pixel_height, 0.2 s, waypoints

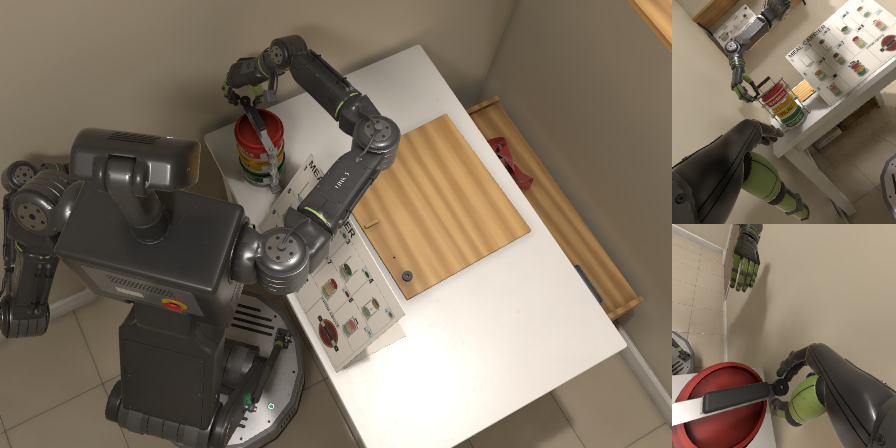R -160 1423 921, 0 100 -1, -98 0 18, 31, tips 14 24 124, 24 70 125, 7 70 126, -10 40 63, -21 40 55. L -461 1506 724, 35 93 13, -86 37 -35, 96, tips 15 12 123, 21 -106 124, 4 -106 125, -13 -107 122, -28 -104 102. Base. Camera 1650, 4 92 39, 100 -4 0

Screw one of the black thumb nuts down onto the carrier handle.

R245099227501449501499t500500500i500500500m500500500r500500502l501499503 L116187144500500500500 B500500500
